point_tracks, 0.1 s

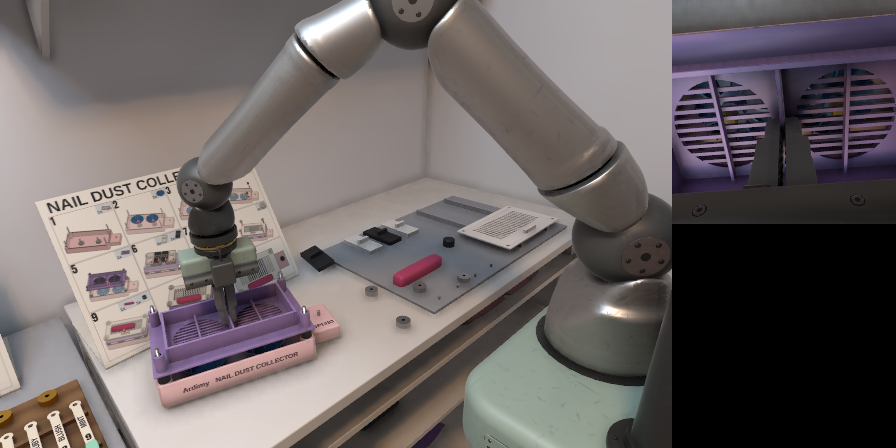R -176 147 717, 5 92 39, 91 -20 36, 2. Base. Camera 492, -5 -92 -39
0: (215.4, 247.2, 0.671)
1: (220.0, 315.3, 0.713)
2: (233.7, 311.5, 0.721)
base: (0.000, 0.000, 0.000)

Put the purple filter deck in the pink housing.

0: (215.7, 248.4, 0.671)
1: (221.0, 316.1, 0.714)
2: (233.2, 312.7, 0.722)
